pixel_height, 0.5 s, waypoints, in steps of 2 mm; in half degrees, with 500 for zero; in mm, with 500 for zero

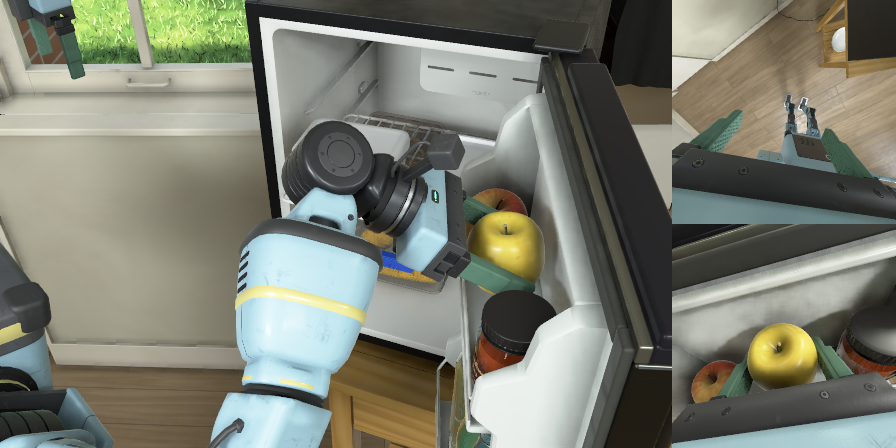R 156 471 525, 86 50 -8, -9 0 -100, 73. L -455 476 1038, 0 100 0, 66 0 -75, 110. Camera 1906, -3 62 78, 100 4 0

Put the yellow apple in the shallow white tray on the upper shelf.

R414181704500456498494 L059057715
